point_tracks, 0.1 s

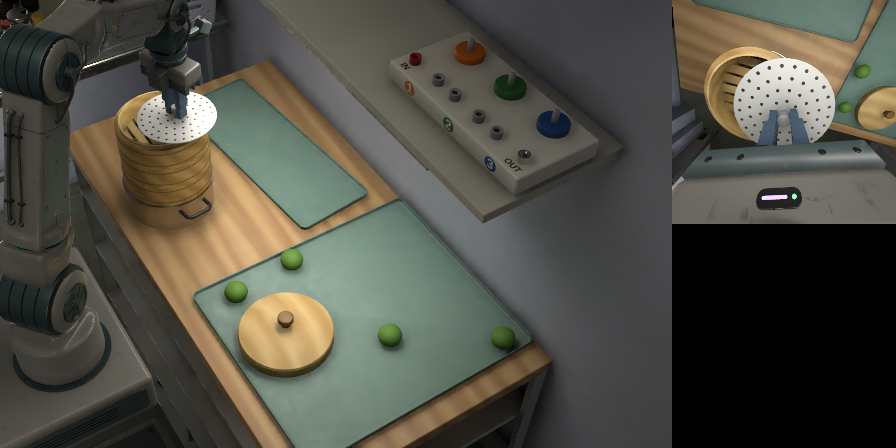R -302 -218 1764, -2 67 74, 82 44 -37, 16. Base. Camera 1442, 2 -68 -74
0: (168.2, 56.9, 1.675)
1: (167.9, 104.1, 1.770)
2: (182.3, 111.7, 1.757)
base: (0.000, 0.000, 0.000)

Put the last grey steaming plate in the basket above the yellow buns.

0: (153.1, 51.2, 1.701)
1: (156.7, 99.6, 1.794)
2: (164.6, 103.8, 1.787)
